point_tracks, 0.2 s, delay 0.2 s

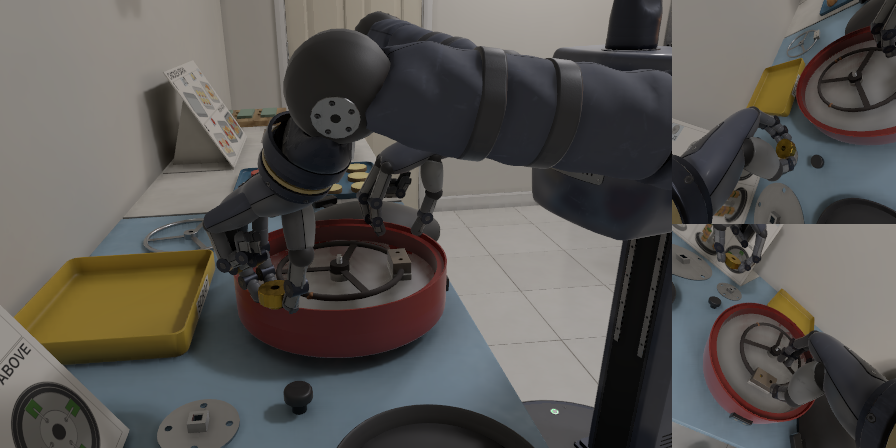R 82 0 699, -11 93 35, -99 -7 -13, 36, tips 15 21 125, 23 72 126, 7 72 125, -10 40 66, -22 39 59. L -56 63 499, 4 93 37, 73 23 -65, 23, tips 14 -27 124, 23 -65 125, 7 -66 125, -10 -43 55, -22 -41 51. Base. Camera 376, -4 -93 -36
0: (412.5, 133.4, 0.657)
1: (417.8, 224.7, 0.703)
2: (376.8, 221.7, 0.696)
3: (0.015, 0.021, 0.125)
4: (0.023, 0.072, 0.126)
5: (0.007, 0.072, 0.125)
6: (-0.010, 0.040, 0.066)
7: (-0.022, 0.039, 0.059)
10: (264.5, 166.6, 0.455)
11: (291.4, 297.1, 0.485)
12: (261.4, 283.1, 0.513)
13: (0.014, -0.027, 0.124)
14: (0.023, -0.065, 0.125)
15: (0.007, -0.066, 0.125)
16: (-0.010, -0.043, 0.055)
17: (-0.022, -0.041, 0.051)
base: (0.000, 0.000, 0.000)

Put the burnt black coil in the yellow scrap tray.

0: (413.3, 138.6, 0.660)
1: (418.3, 229.5, 0.705)
2: (377.0, 226.0, 0.699)
5: (0.007, 0.073, 0.125)
10: (262.1, 166.7, 0.451)
11: (283.6, 296.3, 0.485)
12: (265.0, 286.6, 0.504)
13: (0.015, -0.043, 0.120)
14: (0.022, -0.059, 0.123)
15: (0.006, -0.056, 0.122)
16: (-0.010, -0.043, 0.056)
17: (-0.021, -0.041, 0.051)
